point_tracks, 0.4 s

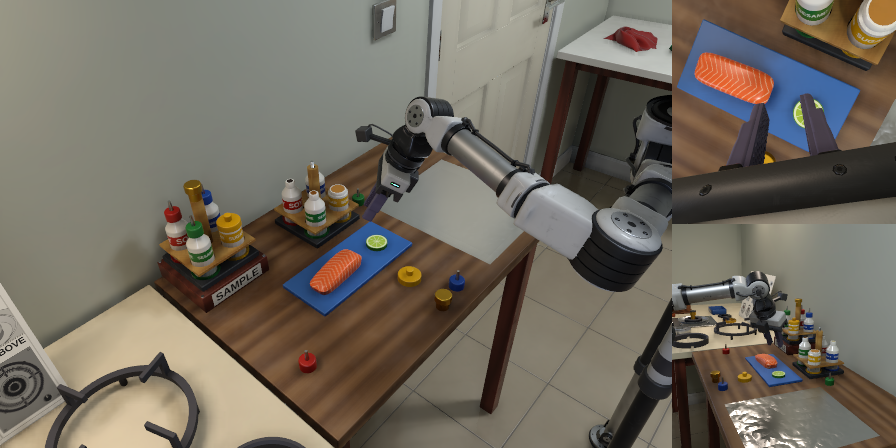R 67 -31 1029, -41 68 60, 12 -62 78, 31. Base. Camera 735, -5 -79 -62
0: (398.8, 161.5, 0.957)
1: (368.2, 215.1, 1.009)
2: (370.0, 199.6, 1.049)
base: (0.000, 0.000, 0.000)

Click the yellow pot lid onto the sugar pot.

0: (443.2, 186.3, 0.938)
1: (413.6, 243.2, 0.983)
2: (408.9, 226.3, 1.023)
